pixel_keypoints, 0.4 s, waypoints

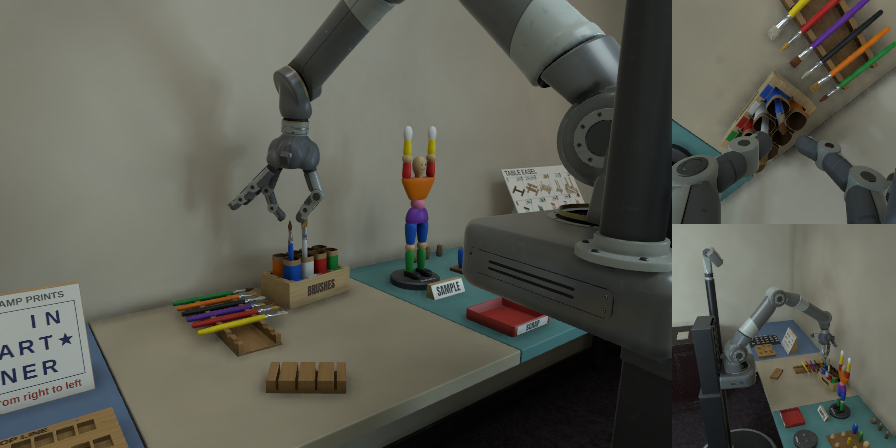R -102 -26 1069, -8 95 29, -98 -12 15, 23, tips 0 -25 176, 30 123 159, 0 22 178, -30 120 161. Base. Camera 403, 0 -98 -20

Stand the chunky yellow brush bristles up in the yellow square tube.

R457397499465479498444475499t500500500i500503497m500501500r500505495 B500500500
